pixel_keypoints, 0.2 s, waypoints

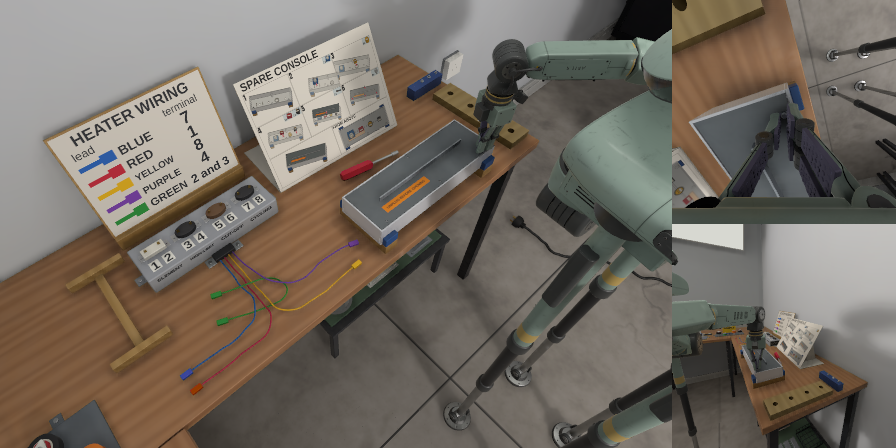R 383 -210 1198, 2 59 81, 38 75 -55, 7. Base. Camera 960, -2 -59 -81

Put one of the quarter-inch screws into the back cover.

R657324501640371504649387497 B500500500
